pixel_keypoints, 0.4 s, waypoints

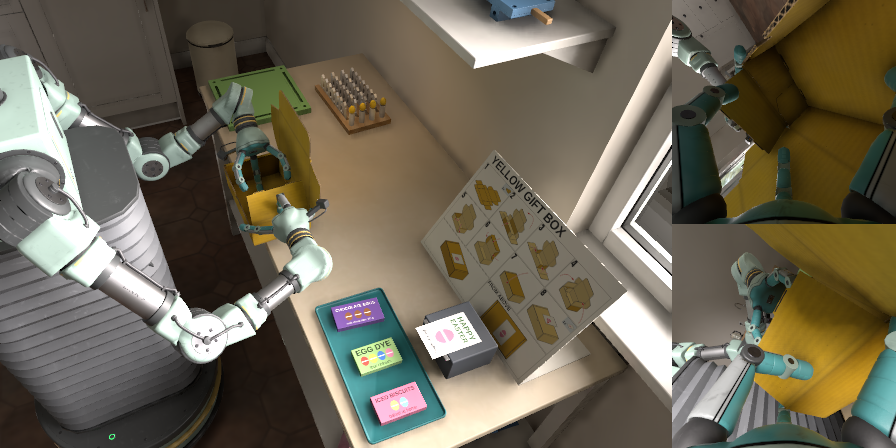R -147 -67 1290, -40 -65 65, 0 71 71, 142, tips 0 24 113, 95 54 129, -95 55 129. L -184 -104 1355, 32 94 -12, -20 19 96, 139, tips 0 105 129, 55 -31 146, -55 -32 147. Base. Camera 1036, 2 -67 -74

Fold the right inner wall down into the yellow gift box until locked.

R457504501437421503442490499t500464533i507505492m498503496 L414382508426458505431428501t500510495i500500500m500500500 B500500500
